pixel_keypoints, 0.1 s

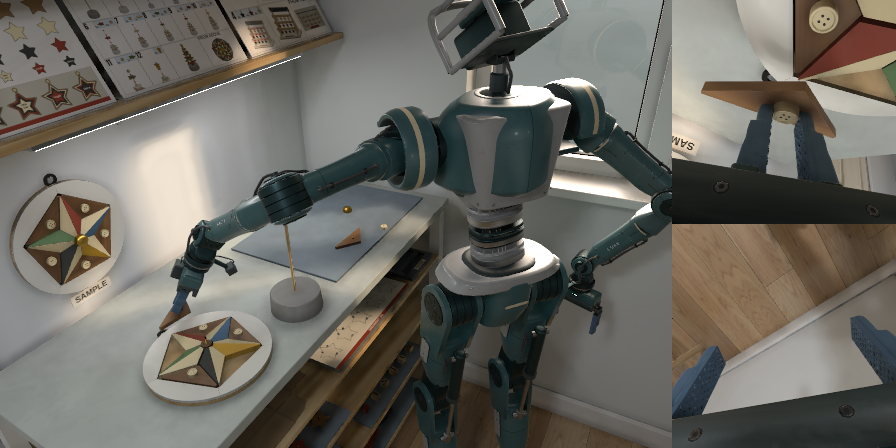R 723 292 1569, 6 88 48, -60 -35 72, 110. L -383 194 1250, -46 81 36, 14 47 -87, 21. Base. Camera 1700, -8 -87 -48

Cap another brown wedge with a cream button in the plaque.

R741593500 L354582466335648468335641454
